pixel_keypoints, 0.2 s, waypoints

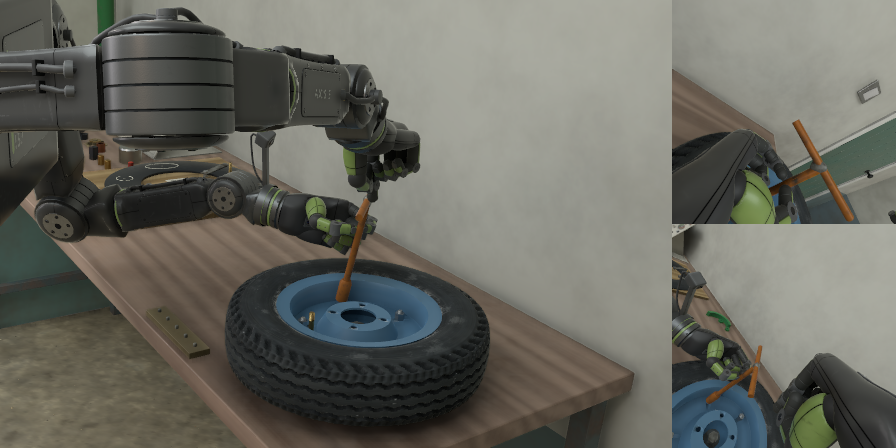R 49 -38 1066, 7 80 59, 43 -56 71, 0, tips 21 44 81, 18 47 124, 6 44 75, -10 40 66, -22 39 60. L 38 13 1197, 56 37 -75, -80 -1 -60, 2, tips 17 -33 107, 18 -56 109, 7 -46 62, -10 -43 56, -22 -41 51. Base. Camera 607, 7 -94 -34

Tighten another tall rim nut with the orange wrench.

R533330500534460500541449500t501500500i500501501m500500500r500500500l500500500 L473478511513506509523506507t501493496i502507496m500500500r500500500l501501501 B501500500
